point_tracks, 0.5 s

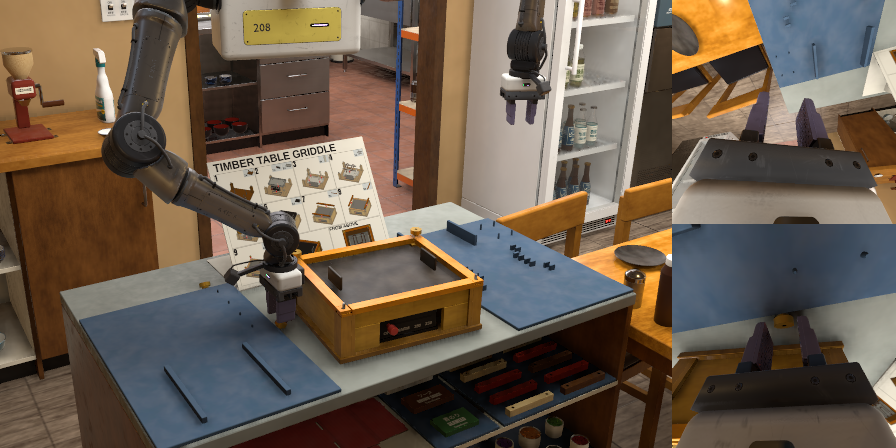R -113 179 1669, -1 92 39, -49 -34 80, 33. L 443 -255 1946, 0 93 38, -100 3 -6, 36. Base. Camera 846, 0 -92 -38
0: (279.1, 257.2, 1.623)
1: (285.7, 315.5, 1.648)
2: (274.4, 304.5, 1.691)
10: (523.5, 67.1, 1.901)
11: (507.9, 117.2, 1.945)
12: (530.7, 116.8, 1.948)
base: (0.000, 0.000, 0.000)

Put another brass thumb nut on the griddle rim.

0: (279.0, 265.1, 1.630)
1: (282.1, 319.5, 1.668)
2: (277.8, 315.2, 1.684)
10: (523.5, 67.2, 1.901)
11: (507.9, 117.3, 1.945)
12: (530.7, 116.8, 1.948)
